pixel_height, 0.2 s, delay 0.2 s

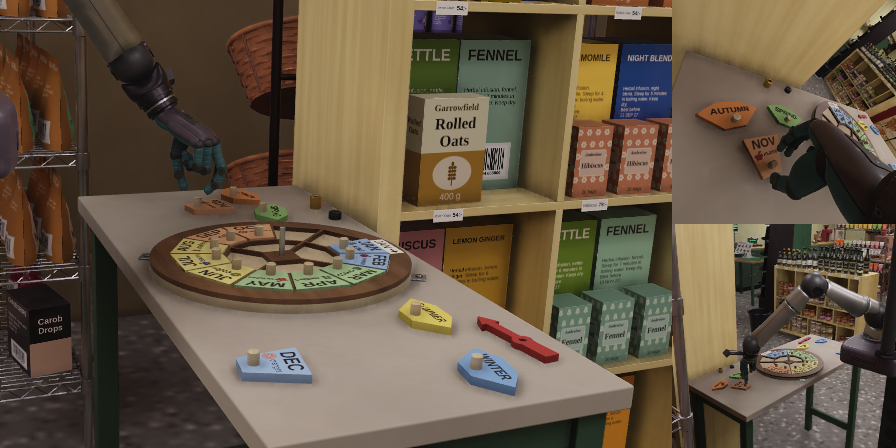R -224 387 1658, 0 100 0, 98 0 -19, 31, tips 15 24 124, 24 70 125, 6 70 125, -10 41 66, -21 39 60. Base. Camera 437, 1 26 97, 100 -5 0

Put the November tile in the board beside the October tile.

R196194031500501500489t500505500i500494500m500493500r500500499l500500500 B500500500
